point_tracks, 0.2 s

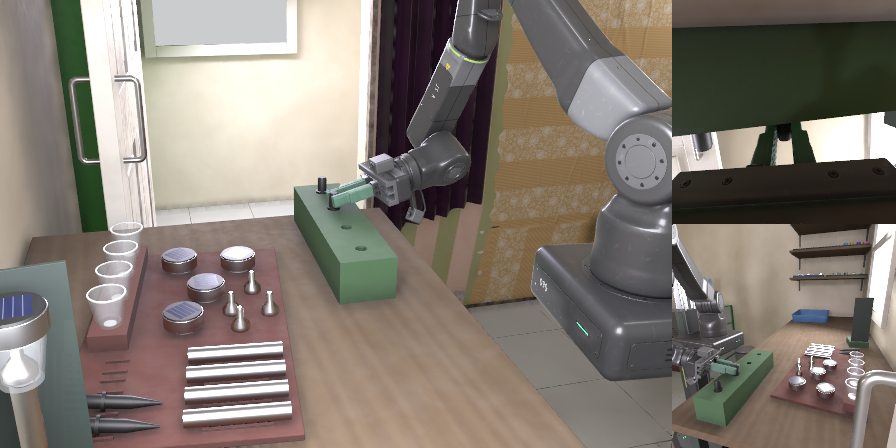R 1 -46 1228, -90 33 -29, 40 37 -84, 15. Camera 527, 1 -92 -39
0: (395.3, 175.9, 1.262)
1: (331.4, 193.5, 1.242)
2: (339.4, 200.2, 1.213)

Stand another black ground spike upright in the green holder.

0: (395.1, 175.7, 1.262)
1: (329.7, 192.2, 1.247)
2: (340.6, 201.3, 1.207)
